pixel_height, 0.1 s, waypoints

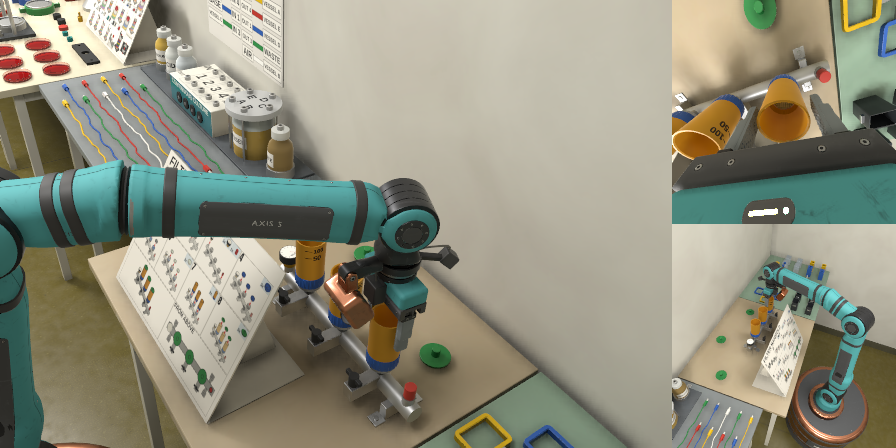R 123 741 705, 0 100 0, 47 0 -88, 70. Base. Camera 901, 3 61 80, 100 -5 0

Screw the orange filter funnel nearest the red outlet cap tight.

R386325160500500500500 B500500500
